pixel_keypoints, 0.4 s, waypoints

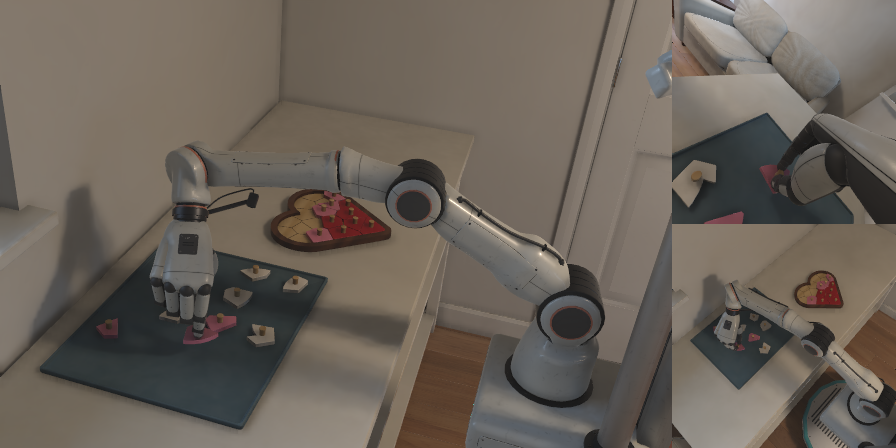R -256 186 1461, -8 86 50, 5 51 -86, 0, tips 21 51 177, 22 82 178, 9 63 92, -15 59 82, -31 59 74. Base. Camera 1775, 7 -86 -50

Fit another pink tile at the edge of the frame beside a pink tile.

R404506589402580582399587583t501509498i501492498m500500500r500500500l501500500 B500500500
